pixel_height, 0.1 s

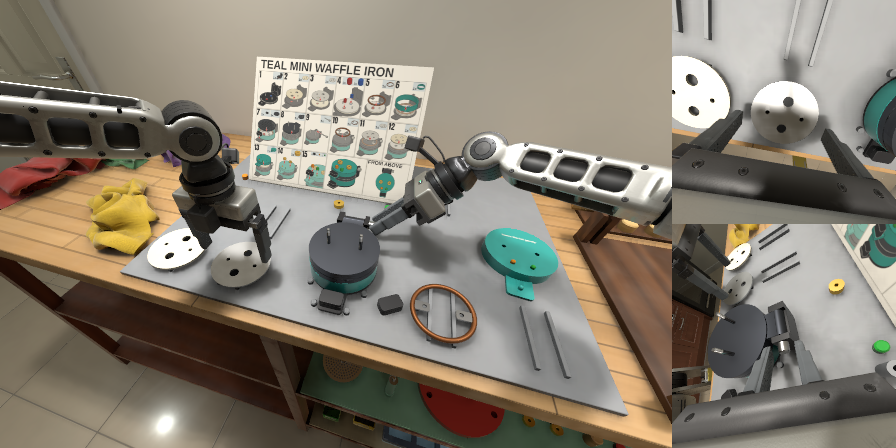R 82 341 380, -74 68 1, 25 26 93, 30. L -178 343 319, 0 100 0, 96 0 -27, 110. Base. Head 1 42. Camera 406, 0 67 74, 100 0 0

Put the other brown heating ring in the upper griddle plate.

R379221070500500500500 B500500500
